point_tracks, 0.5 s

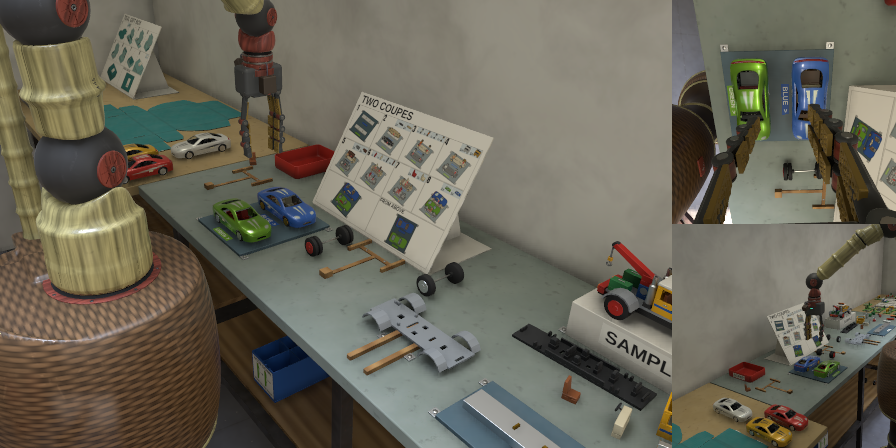R -166 -176 1341, -2 88 47, 80 -27 54, 58. Base. Camera 647, 1 -89 -46
0: (258.3, 91.2, 1.285)
1: (245.4, 147.7, 1.321)
2: (275.4, 140.7, 1.362)
base: (0.000, 0.000, 0.000)

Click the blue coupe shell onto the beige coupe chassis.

0: (251.7, 88.8, 1.275)
1: (238.6, 145.8, 1.309)
2: (269.0, 139.1, 1.351)
